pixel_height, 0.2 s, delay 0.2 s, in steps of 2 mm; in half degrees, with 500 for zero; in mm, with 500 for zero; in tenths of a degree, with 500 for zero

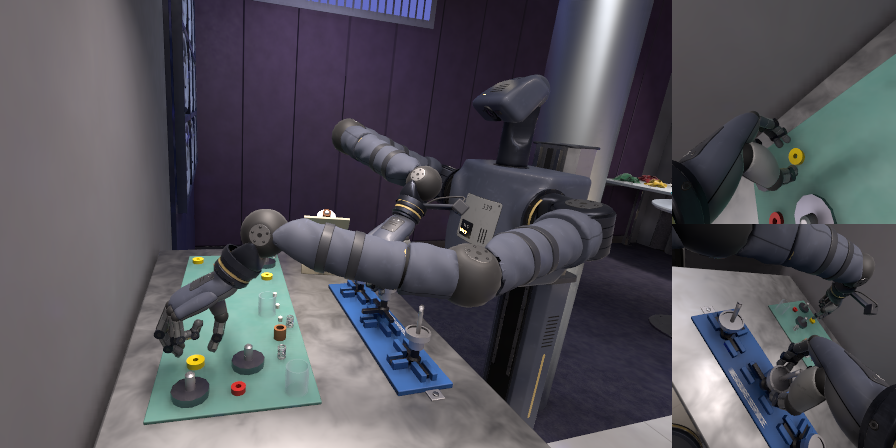R 126 321 727, -1 100 0, -73 0 -69, 37, tips 15 20 124, 24 71 126, 7 72 125, -10 42 56, -22 41 51. L -198 376 556, 0 100 0, 98 0 21, 35, tips 15 -22 124, 24 -72 125, 6 -72 125, -10 -40 66, -21 -39 60. Base. Camera 1281, 2 27 96, 100 -8 0

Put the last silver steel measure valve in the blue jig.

R387285478500499499485t501517497i498490498m500493498r500499501l500500500 L195344452t500500500i500501500m500500500r500500500l500500500 B500500500
